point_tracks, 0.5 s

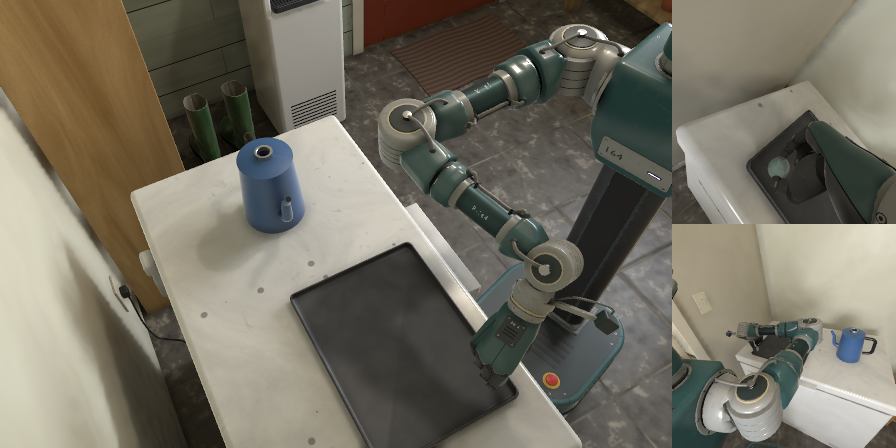R 268 247 941, 4 59 80, -67 61 -42, 14, tips 14 25 124, 16 65 125, 6 44 67, -9 40 59, -21 39 53. Base. Camera 966, -4 -59 -80
0: (512.7, 342.0, 0.844)
1: (503.4, 365.6, 0.948)
2: (492.0, 380.7, 0.934)
3: (0.014, 0.025, 0.124)
4: (0.016, 0.065, 0.125)
5: (0.006, 0.044, 0.067)
6: (-0.009, 0.040, 0.059)
7: (-0.021, 0.039, 0.053)
base: (0.000, 0.000, 0.000)

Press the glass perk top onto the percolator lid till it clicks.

0: (458.6, 279.0, 0.848)
1: (452.8, 312.1, 0.949)
2: (445.4, 320.3, 0.941)
3: (0.018, 0.056, 0.113)
4: (0.020, 0.036, 0.113)
5: (0.007, 0.045, 0.063)
6: (-0.010, 0.041, 0.057)
7: (-0.021, 0.040, 0.051)
